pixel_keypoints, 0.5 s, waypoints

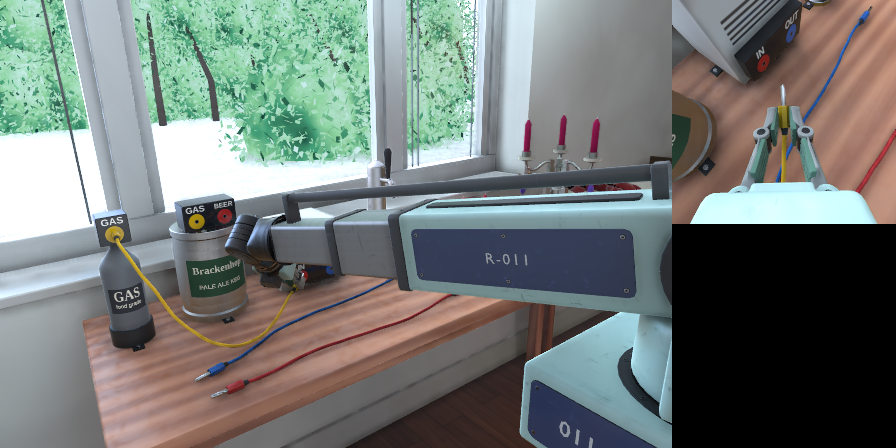R -92 127 1009, 28 44 85, 94 4 -33, 14. Base. Camera 1269, -5 -96 -29

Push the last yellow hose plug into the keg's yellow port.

R416521405419558415429557427 B500500499
